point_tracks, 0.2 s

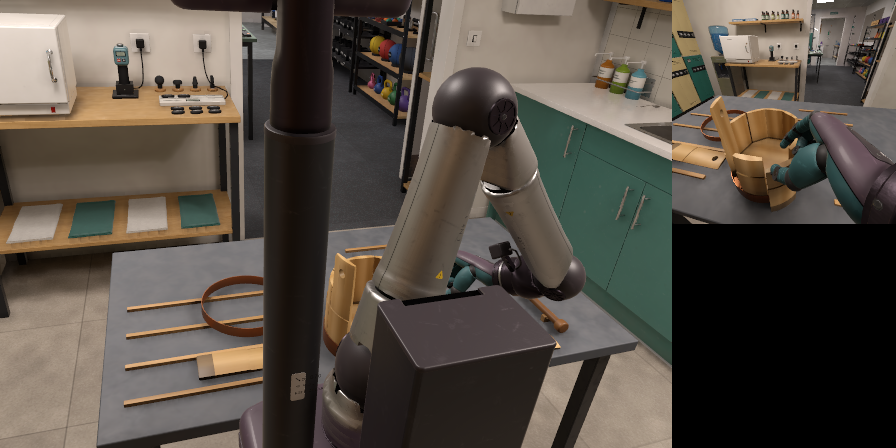R 173 125 989, -72 60 35, -18 -65 74, 15, tips 15 25 124, 15 68 125, 6 43 74, -10 40 66, -21 39 60. Base. Camera 729, 7 -88 -47
0: (480.9, 252.7, 0.947)
1: (431.2, 297.4, 0.976)
2: (425.3, 283.2, 1.002)
3: (0.015, 0.025, 0.124)
4: (0.015, 0.068, 0.125)
5: (0.006, 0.043, 0.074)
6: (-0.010, 0.040, 0.066)
7: (-0.021, 0.039, 0.060)
base: (0.000, 0.000, 0.000)

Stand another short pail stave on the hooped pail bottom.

0: (472.9, 244.9, 0.953)
1: (432.5, 297.6, 0.978)
2: (423.1, 284.2, 1.003)
3: (0.015, 0.026, 0.124)
5: (0.006, 0.043, 0.075)
6: (-0.010, 0.041, 0.066)
